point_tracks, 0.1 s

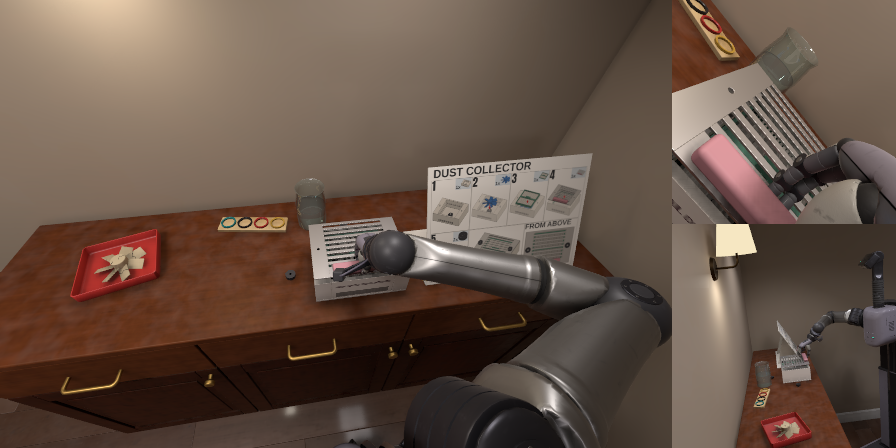R 61 90 626, -1 66 75, -14 -74 66, 19, tips 13 22 104, 19 54 106, 5 54 105, -8 36 47. Base. Head -33 46. Camera 1485, 0 -70 -72
0: (366.8, 228.6, 0.537)
1: (363.5, 270.3, 0.613)
2: (360.1, 255.8, 0.639)
3: (0.013, 0.022, 0.104)
4: (0.019, 0.054, 0.106)
5: (0.005, 0.054, 0.105)
6: (-0.008, 0.036, 0.047)
base: (0.000, 0.000, 0.000)
head: (-0.585, 0.798)

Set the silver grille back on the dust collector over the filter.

0: (367.1, 230.4, 0.539)
1: (363.1, 268.9, 0.621)
2: (360.9, 259.7, 0.637)
3: (0.015, 0.046, 0.095)
4: (0.018, 0.040, 0.101)
5: (0.005, 0.043, 0.100)
